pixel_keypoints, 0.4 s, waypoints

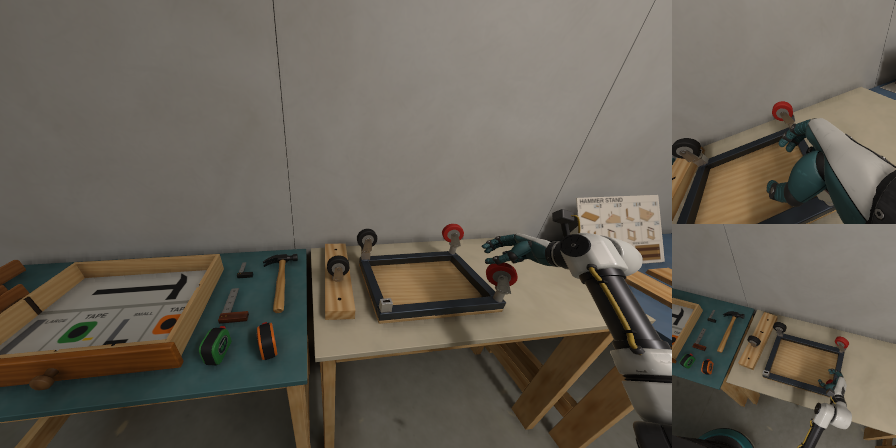R 438 86 646, -69 39 60, 45 -41 79, 53, tips 15 13 124, 24 81 125, 7 81 125, -10 40 66, -21 39 59. Base. Camera 572, 1 -88 -47

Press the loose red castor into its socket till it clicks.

R696523513646553516645536505t500499500i500501500m500500500r500500500l500501500 B500500500
